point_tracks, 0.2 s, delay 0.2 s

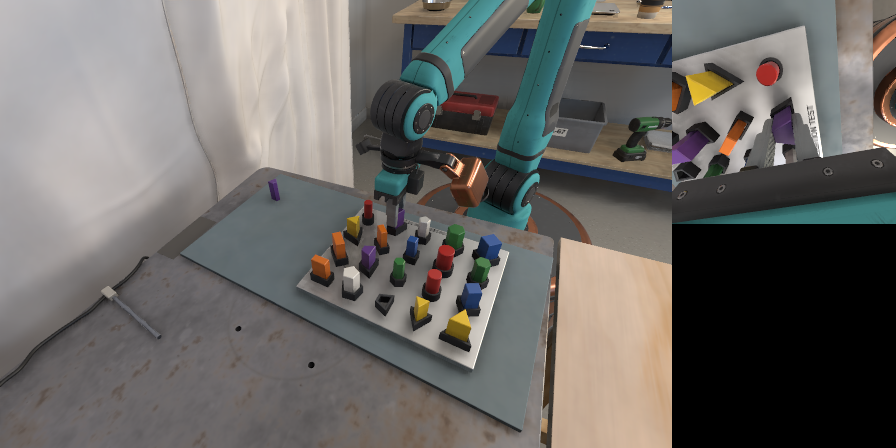R 122 -16 697, 6 75 66, 52 -59 63, 22. Camera 1244, -6 -75 -65
0: (397.9, 164.9, 0.618)
1: (390.1, 221.1, 0.684)
2: (398.3, 209.6, 0.710)

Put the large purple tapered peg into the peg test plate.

0: (398.2, 164.3, 0.617)
1: (389.3, 222.1, 0.680)
2: (399.5, 207.7, 0.712)
